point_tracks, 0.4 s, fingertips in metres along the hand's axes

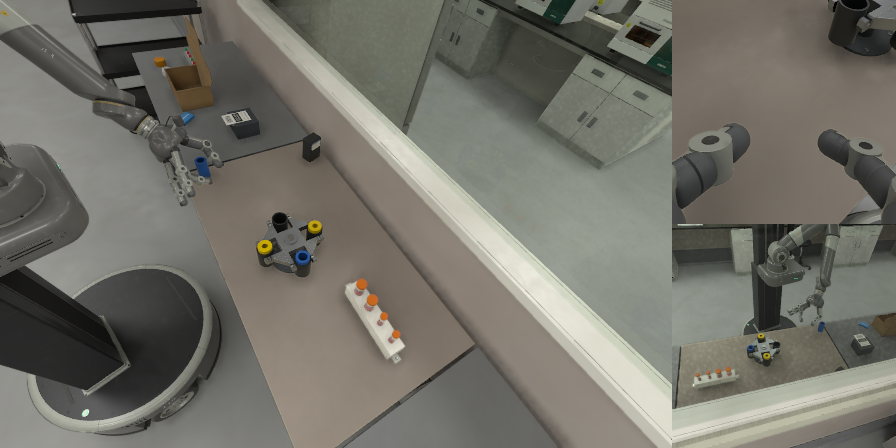R -377 -161 908, 71 53 45, -18 77 -62, 51, tips 0 -38 176, 30 125 157, 0 36 178, -30 124 157. Camera 788, 11 -60 -79
0: (171.5, 143.3, 0.853)
1: (214.7, 161.9, 0.930)
2: (204.4, 177.4, 0.886)
3 thumb: (0.000, -0.038, 0.176)
4 index: (0.030, 0.125, 0.157)
5 middle: (0.000, 0.036, 0.178)
6 ring: (-0.030, 0.124, 0.157)

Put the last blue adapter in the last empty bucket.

0: (159.6, 132.1, 0.893)
1: (202.2, 148.0, 0.977)
2: (194.6, 162.7, 0.933)
